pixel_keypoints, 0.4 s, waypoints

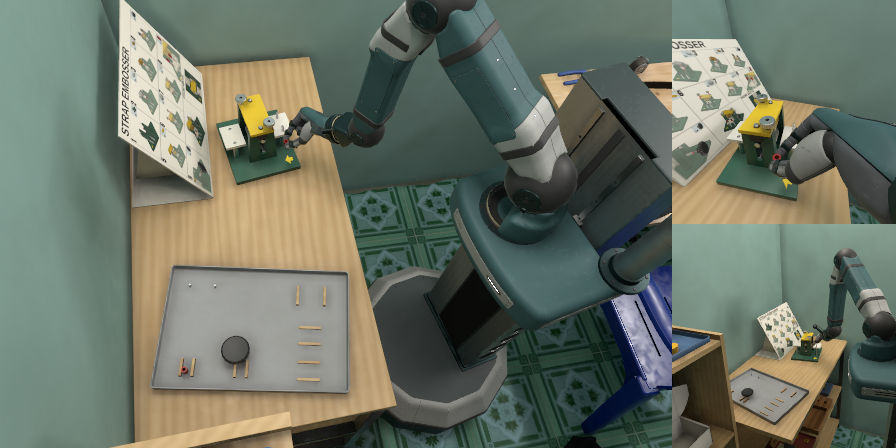R -114 -199 1211, -69 48 55, -22 -86 47, 1, tips 15 34 124, 16 56 125, 7 45 64. Base. Camera 1083, 8 -49 -87

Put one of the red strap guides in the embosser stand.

R481299523448345526448338523t500505498i501494498m500500500 B500500500
